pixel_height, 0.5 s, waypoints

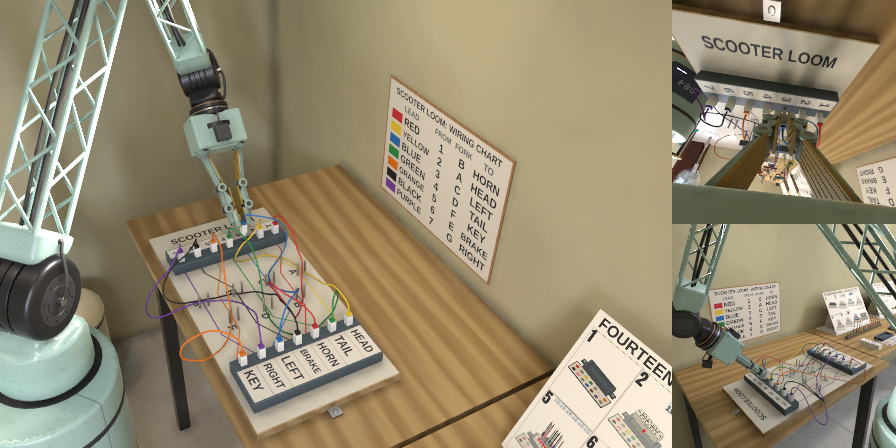R -187 933 1285, 31 75 -58, 87 2 49, 12. Camera 1029, 2 59 81, 100 -4 0

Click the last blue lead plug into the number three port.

R239218092501500497488
